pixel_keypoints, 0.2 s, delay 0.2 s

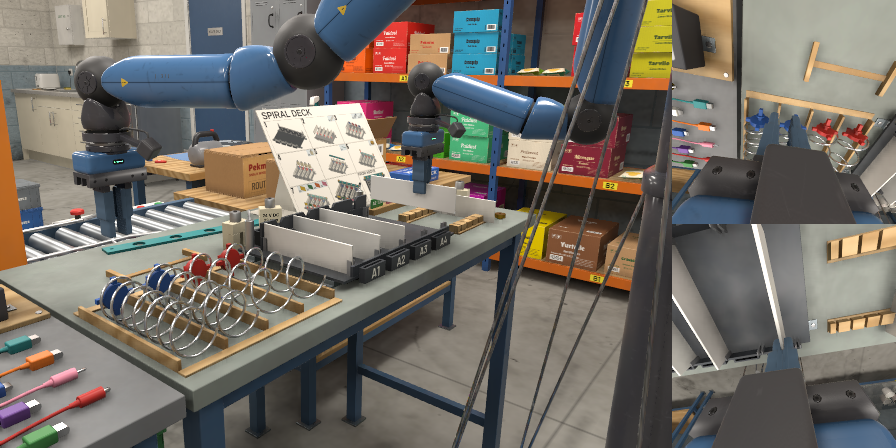R 184 -79 1214, 0 96 27, 64 -21 74, 3. L -348 5 890, -1 96 27, 63 -20 75, 17. Base. Camera 1219, 1 -96 -27

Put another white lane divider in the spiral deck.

R561373478557458480561457477 L274391500 B500500500
